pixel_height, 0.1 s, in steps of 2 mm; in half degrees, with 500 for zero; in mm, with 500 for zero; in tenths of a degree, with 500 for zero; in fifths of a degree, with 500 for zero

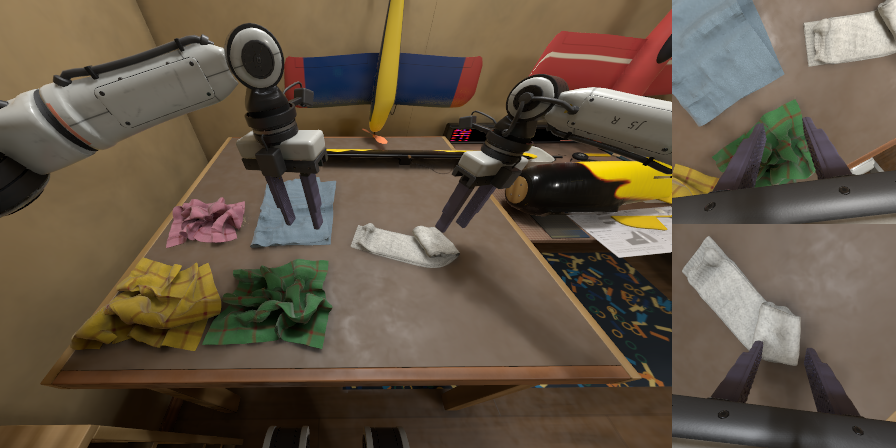R 268 363 365, -16 99 -6, 91 17 38, 57. L -64 306 318, 13 99 -5, 94 -14 -32, 50. Base. Head 0 45. Camera 1227, 0 71 71, 100 0 0

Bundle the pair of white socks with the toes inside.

R450225428499498502494 B500500500 E501500
